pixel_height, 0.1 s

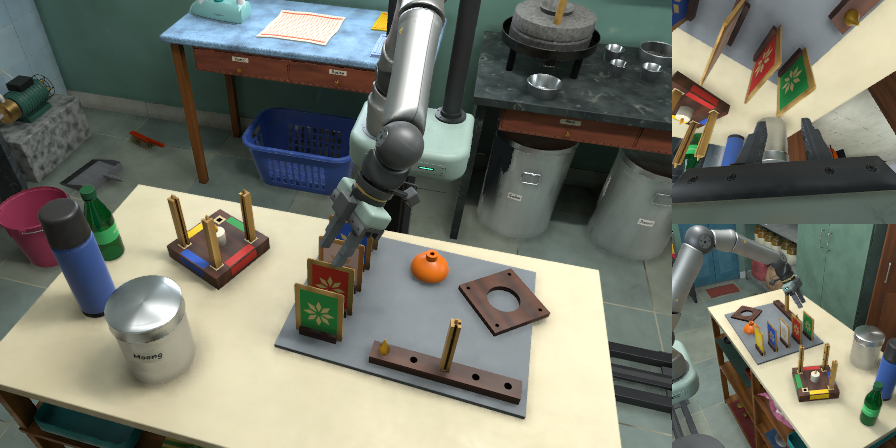R 0 674 667, -47 85 -22, 43 0 -90, 42. Camera 884, 1 67 74, 100 -1 0

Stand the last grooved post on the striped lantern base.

R360258214500473499500
